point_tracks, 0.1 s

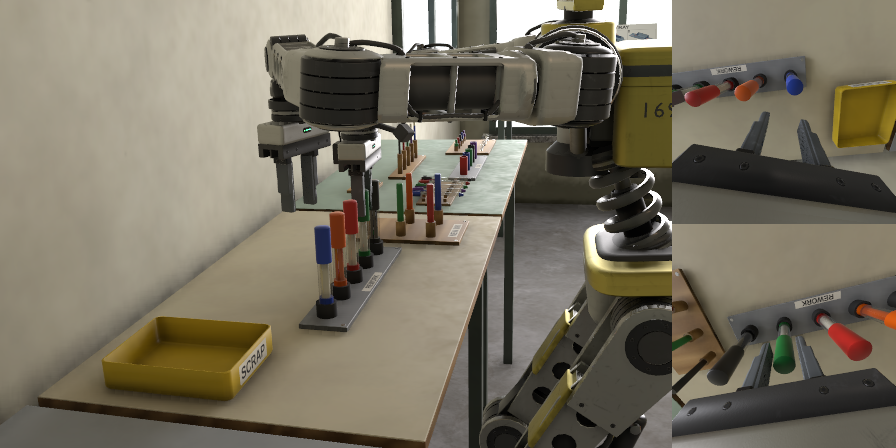R 46 -31 1346, 5 96 28, -29 28 -91, 33. L -55 -36 1152, 6 96 28, -60 26 -76, 40. Base. Camera 464, -5 -96 -28
0: (358.6, 137.1, 1.312)
1: (365.5, 201.3, 1.370)
2: (357.6, 209.4, 1.321)
10: (292.7, 118.7, 1.119)
11: (285.4, 203.6, 1.129)
12: (310.9, 194.3, 1.175)
base: (0.000, 0.000, 0.000)

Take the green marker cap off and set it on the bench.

0: (358.5, 137.0, 1.312)
1: (363.1, 203.6, 1.355)
2: (360.1, 206.6, 1.337)
10: (292.7, 118.6, 1.119)
11: (285.3, 203.5, 1.129)
12: (310.9, 194.2, 1.175)
